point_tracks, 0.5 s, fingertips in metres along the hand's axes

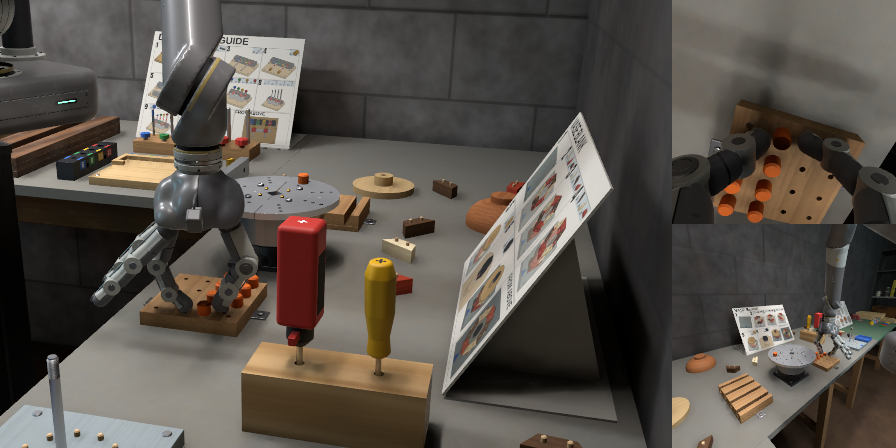R -177 96 1036, -3 95 33, -100 -1 -5, 25, tips 0 -25 176, 30 125 157, 0 23 178, -30 124 157. Camera 478, 3 -94 -33
0: (198.9, 209.5, 0.997)
1: (218.3, 295.8, 1.037)
2: (184.4, 295.6, 1.035)
3 thumb: (0.000, -0.025, 0.176)
4 index: (0.030, 0.125, 0.157)
5 middle: (0.000, 0.023, 0.178)
6 ring: (-0.030, 0.124, 0.157)

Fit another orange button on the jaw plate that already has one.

0: (199.7, 209.4, 0.998)
1: (214.5, 295.6, 1.037)
2: (189.8, 295.5, 1.036)
3 thumb: (0.000, -0.017, 0.176)
4 index: (0.030, 0.124, 0.157)
5 middle: (0.000, 0.017, 0.178)
6 ring: (-0.030, 0.125, 0.157)
